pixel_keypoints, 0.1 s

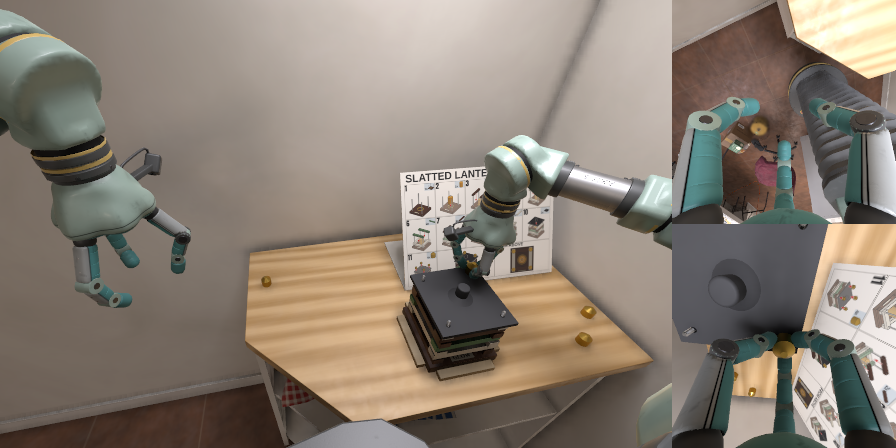R 292 91 626, 0 79 61, 20 -60 78, 19, tips 0 -17 146, 15 9 146, -14 9 146. L -257 65 391, 0 79 61, 93 -22 29, 63, tips 0 40 147, 35 -20 147, -35 -20 147. Base. Camera 606, 0 -79 -61

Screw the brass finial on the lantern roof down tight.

R653496499633567512637558487t500510496i488493494m511493494 L264456499344559501270585497t500501500i500500500m500500500 B500500500
